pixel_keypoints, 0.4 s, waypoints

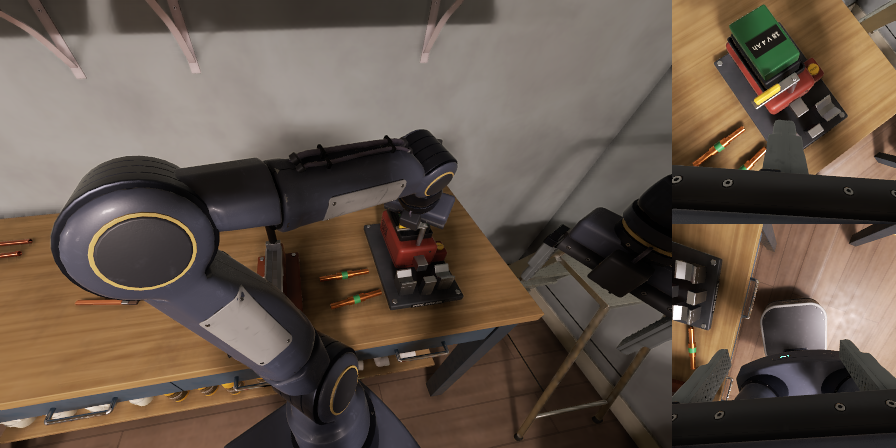R 315 105 348, 0 71 70, 54 59 -60, 110. L 168 -5 559, 24 34 91, 86 36 -36, 0. Camera 641, 0 -71 -70

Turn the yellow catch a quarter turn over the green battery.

R813527501 L571477609576511587564504590
